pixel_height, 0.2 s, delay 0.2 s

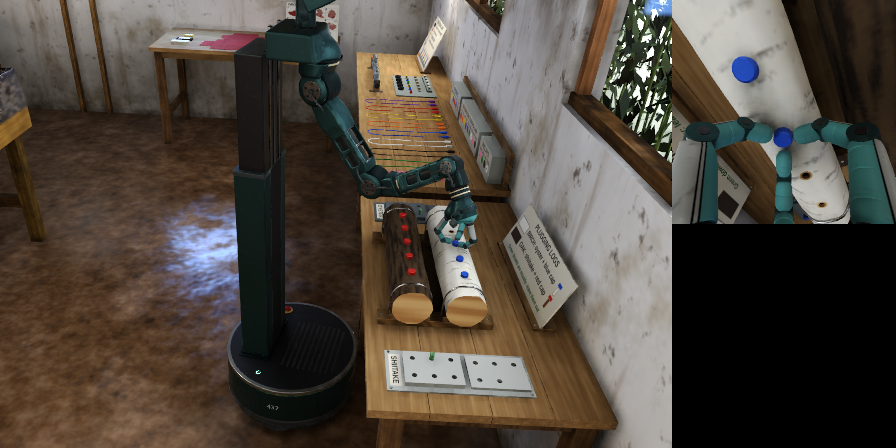R 411 927 1454, 0 100 0, -56 0 83, 27, tips 0 -23 136, 18 10 136, -19 11 136. Base. Camera 1063, 2 51 86, 100 -5 0

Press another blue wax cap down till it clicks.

R453243146500500500502t500500501i501501501m499500501 B500500500
